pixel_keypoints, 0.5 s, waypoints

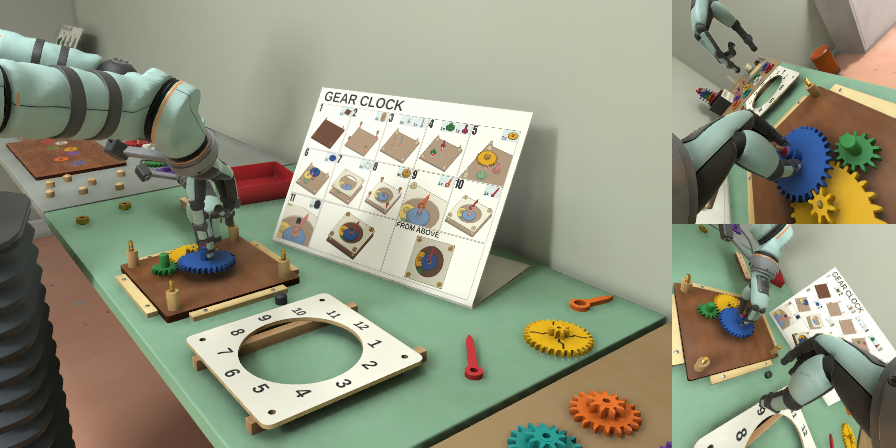R -161 3 873, 2 93 36, 41 -34 85, 33, tips 12 9 105, 14 71 106, 5 37 73. L -212 43 1062, 3 96 26, -54 -21 81, 8, tips 13 -24 104, 13 -51 106, 6 -38 53. Base. Camera 461, -2 -93 -36

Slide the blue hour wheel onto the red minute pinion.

R372372500358522476400484523t500481497i506517498m501553532 L365431500369536497373540503t500492498i501510497m500500500 B500500500
